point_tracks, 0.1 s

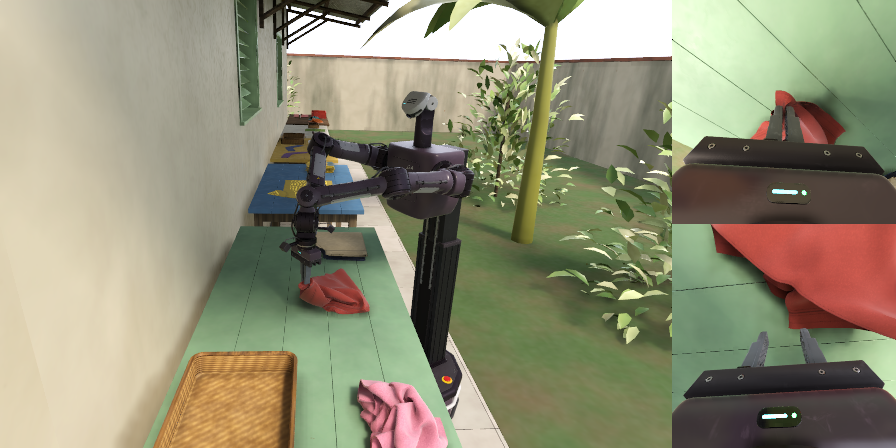R -110 150 1665, -3 93 35, 6 35 -93, 45. L -102 187 1408, -4 93 35, -62 -30 72, 4. Base. Camera 1625, 3 -94 -35
0: (307.8, 232.6, 1.622)
1: (307.5, 257.0, 1.695)
2: (307.4, 264.2, 1.634)
10: (305.0, 245.9, 1.365)
11: (302.6, 277.1, 1.417)
12: (306.7, 279.9, 1.399)
base: (0.000, 0.000, 0.000)

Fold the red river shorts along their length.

0: (307.7, 232.7, 1.624)
1: (307.4, 257.1, 1.696)
2: (307.3, 264.3, 1.635)
10: (305.3, 245.6, 1.366)
11: (303.1, 277.1, 1.416)
12: (306.6, 279.5, 1.401)
